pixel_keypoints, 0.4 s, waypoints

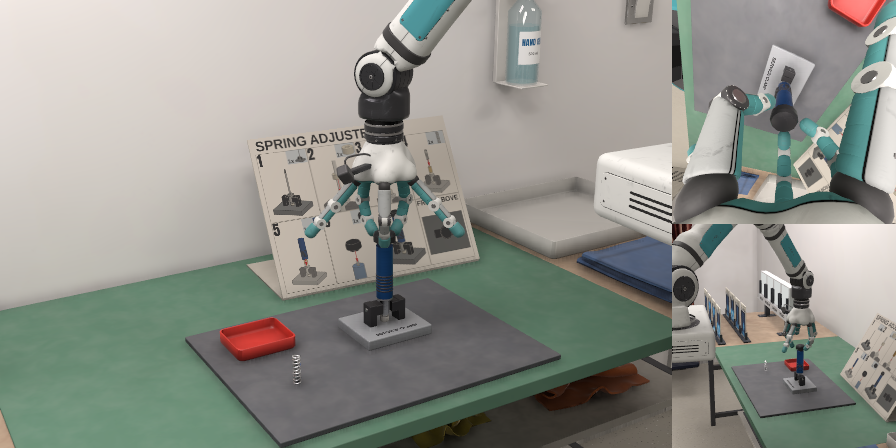R 76 13 1409, 2 94 33, 4 -33 94, 43, tips 0 -30 146, 113 -36 129, 17 24 146, -17 24 146, -113 -36 129. Camera 1417, -2 -94 -33

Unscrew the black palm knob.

R547401500533517509560504492t500500500i500500500m500500500r500500500l500500500
